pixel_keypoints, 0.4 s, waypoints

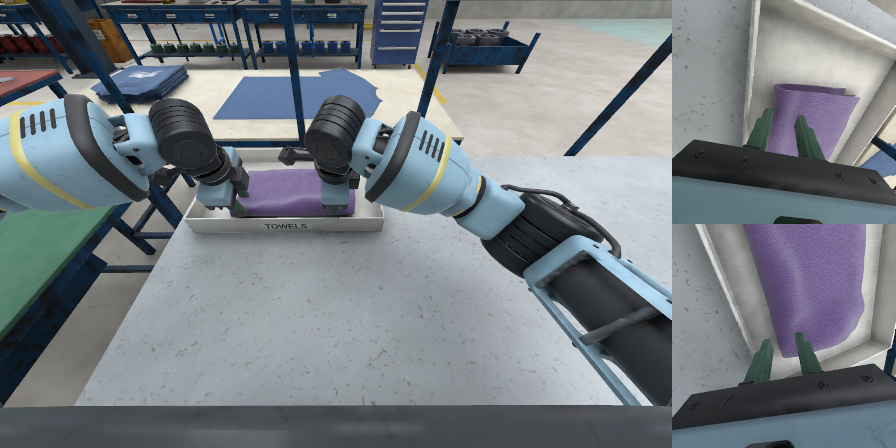R -4 -53 506, -1 35 94, -1 -94 35, 32. L -215 -50 511, 0 36 93, 0 -93 36, 32. Base. Head 0 50. Camera 416, 0 -64 -77

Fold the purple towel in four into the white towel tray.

R498374410497458407497429425 L369377413400431426395460409 B500500500
